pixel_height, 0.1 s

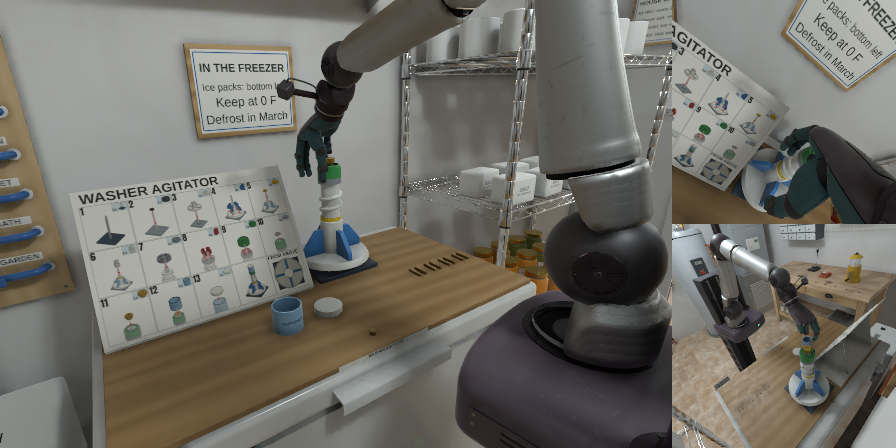R -55 159 803, 0 100 -1, -49 1 87, 67, tips 15 6 124, 24 88 125, 6 88 125, -10 40 66, -22 39 59. Base. Camera 432, -1 33 95, 100 4 0

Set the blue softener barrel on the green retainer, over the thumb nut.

R306201224500512500501t500500500i500500500m500499500r500500501l501501499
